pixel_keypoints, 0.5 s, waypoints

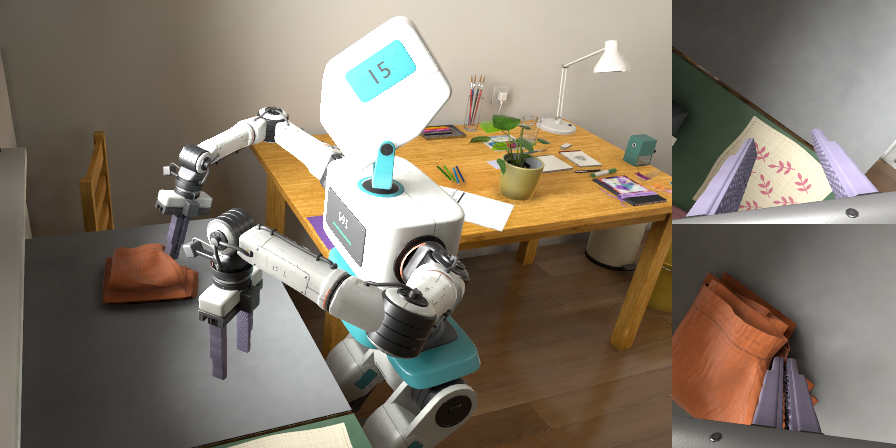R -419 75 1671, -30 91 30, 72 0 70, 3. L -184 236 1155, -8 87 49, 40 -42 82, 69. Base. Camera 1739, 8 -87 -49

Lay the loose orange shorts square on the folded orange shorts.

R349479505337543507343543504 L396615501 B500500500
